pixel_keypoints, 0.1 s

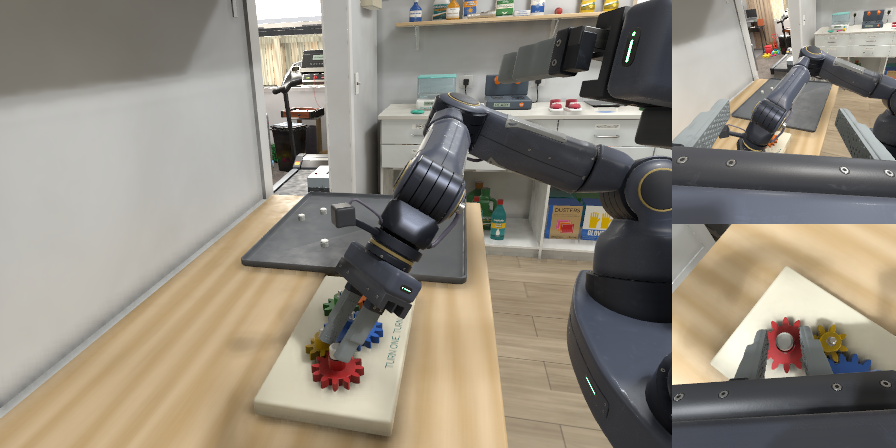R 2 150 577, -51 86 5, -44 -31 84, 32. L 189 -108 344, -15 -23 96, 98 10 18, 110. Camera 424, -4 -93 -36

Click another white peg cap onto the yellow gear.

R556524494516661495498631496 L885258500820305500670265500
